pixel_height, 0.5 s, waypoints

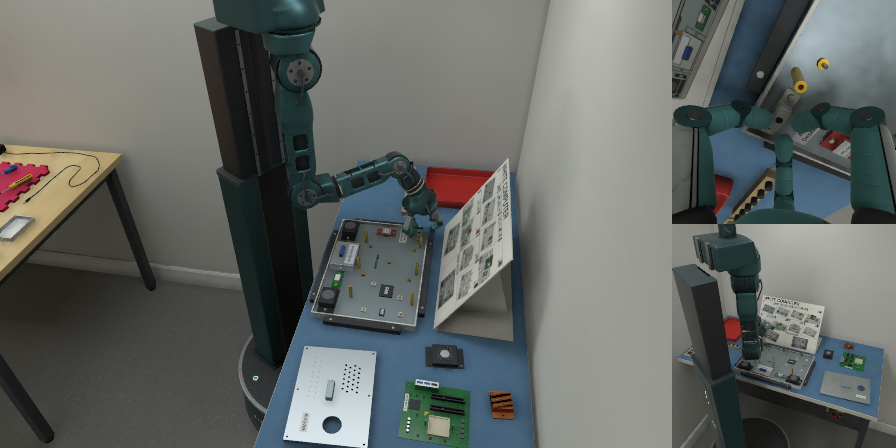R 196 1012 1239, -1 100 0, -98 -1 20, 20, tips 0 -22 136, 14 8 134, -14 8 133. Base. Camera 1043, -3 62 79, 100 5 0

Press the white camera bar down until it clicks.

R418231035500500498492t500510501i496497503m497502503 B500500500
